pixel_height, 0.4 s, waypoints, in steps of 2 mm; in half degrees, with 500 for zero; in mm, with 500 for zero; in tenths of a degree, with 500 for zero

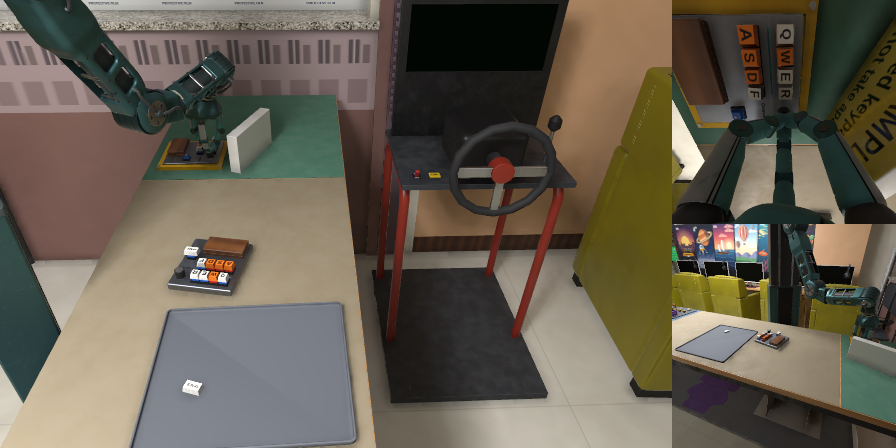R -347 642 1253, 0 100 1, 89 0 -46, 0, tips 0 -6 152, 5 3 152, -5 3 152. Base. Camera 1495, 0 58 81, 100 -1 0

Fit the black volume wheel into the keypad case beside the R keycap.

R207142433499500500547t500530478i464479465m537479465 B501500500
